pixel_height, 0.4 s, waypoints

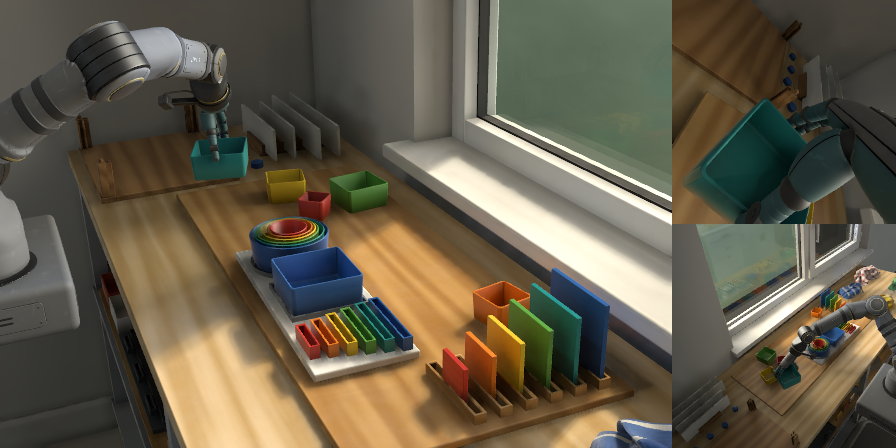R -240 513 1577, 6 100 3, -4 -3 100, 81, tips 13 -15 101, 18 92 103, 3 91 105. Base. Camera 651, -2 39 92, 100 4 0

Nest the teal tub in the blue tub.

R238159146500538501498t500512502i500488504m500492502 B500499500
